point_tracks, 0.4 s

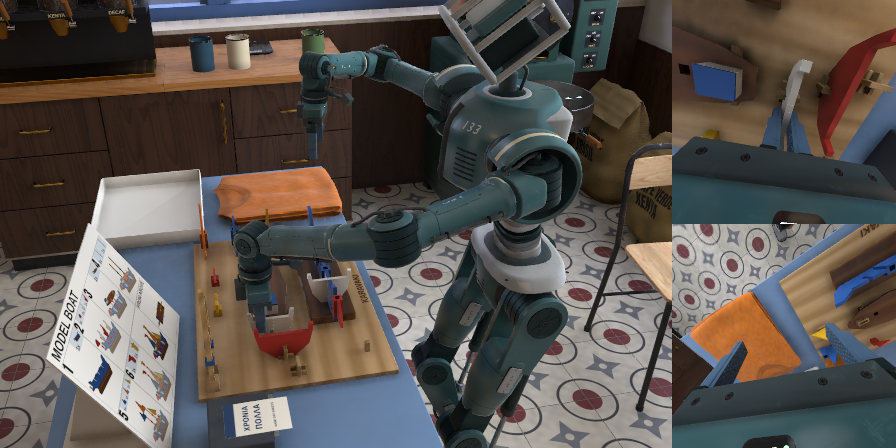R -51 -203 1739, 1 87 49, -11 49 -86, 110. L -159 211 1418, 1 87 50, 19 48 -85, 9. Base. Camera 1809, -1 -87 -50
0: (314.2, 99.6, 1.680)
1: (318.4, 134.7, 1.795)
2: (311.6, 154.4, 1.683)
10: (255.4, 276.0, 1.359)
11: (260.2, 327.6, 1.406)
12: (258.8, 319.1, 1.431)
base: (0.000, 0.000, 0.000)

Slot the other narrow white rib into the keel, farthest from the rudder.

10: (255.2, 273.8, 1.356)
11: (259.8, 324.2, 1.407)
12: (258.9, 318.3, 1.424)
